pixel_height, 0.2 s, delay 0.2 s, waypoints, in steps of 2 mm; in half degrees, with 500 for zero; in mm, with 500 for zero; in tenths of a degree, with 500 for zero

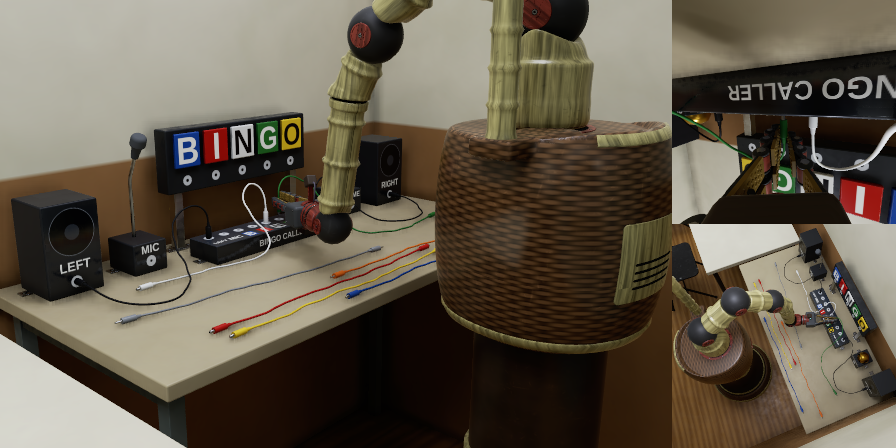R -138 434 1767, -47 2 88, -88 1 -47, 10. Base. Camera 1308, 0 27 96, 100 0 0

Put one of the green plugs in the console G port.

R280201436500500500490 B500500500
